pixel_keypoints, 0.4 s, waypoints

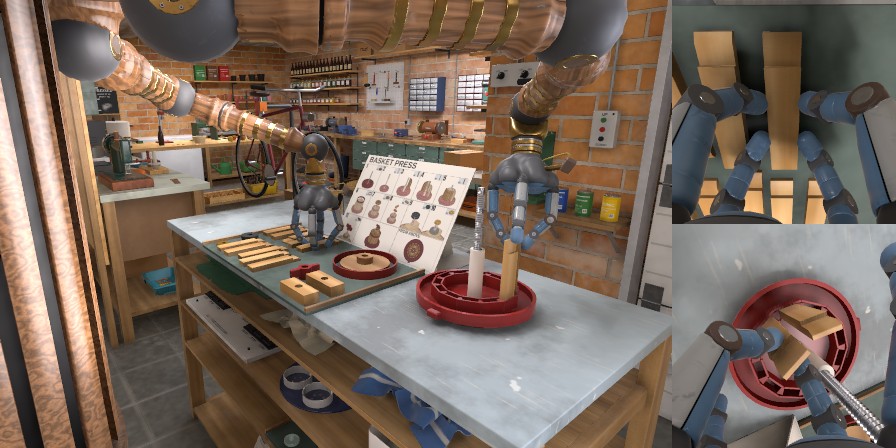R 373 35 915, -12 99 -7, -92 -9 39, 8, tips 0 -15 178, 117 0 177, 0 13 179, -116 0 177. L -57 54 1351, 2 96 27, 99 2 -15, 45, tips 0 32 179, 33 -1 179, 1 -32 179, -32 1 179. Base. Camera 439, -2 -96 -27

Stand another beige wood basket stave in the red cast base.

R684449499683535503674533499t500512493i500500500m500482489r500500500 L479468501488525502474525500t500489494i485505492m496515492r515496492 B500500500
